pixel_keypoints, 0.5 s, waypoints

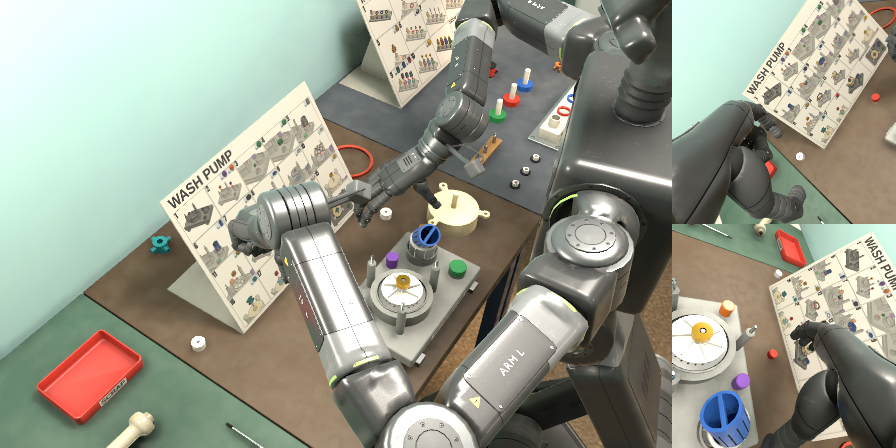R 118 -17 1332, -2 69 73, -95 21 -22, 96, tips 15 -28 114, 21 120 116, 4 120 117, -12 121 113, -28 117 92. L -89 52 1033, -1 69 73, 49 64 -59, 41, tips 15 -8 117, 15 -85 118, 6 -43 74, -10 -40 66, -21 -39 59. Base. Camera 1927, 1 -69 -72

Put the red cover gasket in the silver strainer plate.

R562364574586434560529429581t500503502i500499501m500499500r500499501l500500500 L433465500447576498428530501t500500500i500499500m500499499l500500499 B500500500
